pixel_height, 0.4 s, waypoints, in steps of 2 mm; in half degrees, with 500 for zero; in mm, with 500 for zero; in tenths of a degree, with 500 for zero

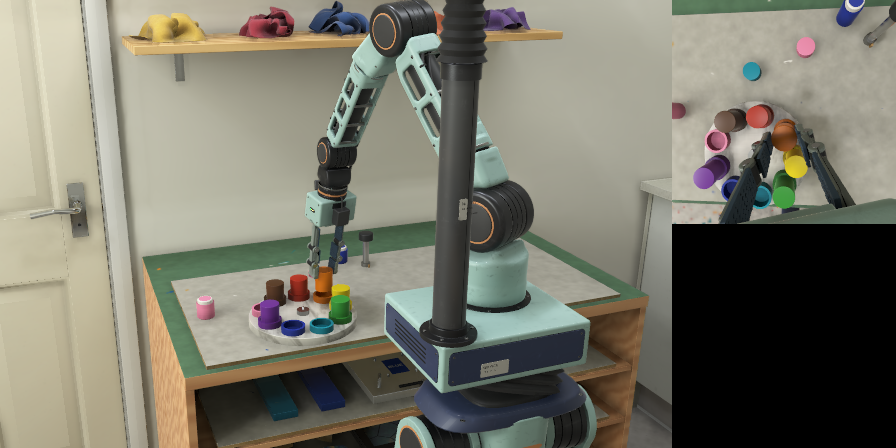R -29 637 1602, -11 98 15, 82 0 57, 39. Base. Camera 1607, 0 32 95, 100 0 0

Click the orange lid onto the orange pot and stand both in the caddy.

R324268481501500501486 B500500500
